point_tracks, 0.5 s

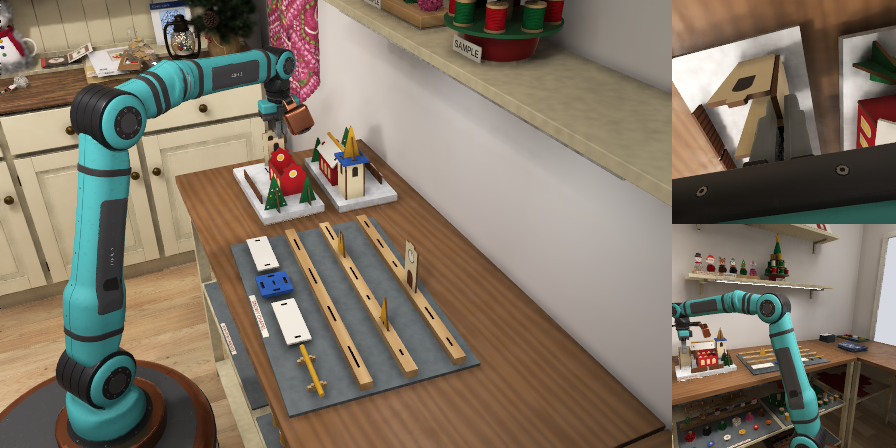R -156 -244 1820, 2 84 54, 92 -23 31, 3. Base. Camera 893, -2 -84 -54
0: (277.7, 98.7, 1.756)
1: (276.9, 139.0, 1.817)
2: (284.5, 137.5, 1.824)
base: (0.000, 0.000, 0.000)

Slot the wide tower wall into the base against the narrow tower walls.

0: (277.8, 102.5, 1.762)
1: (277.4, 142.4, 1.823)
2: (284.1, 141.1, 1.830)
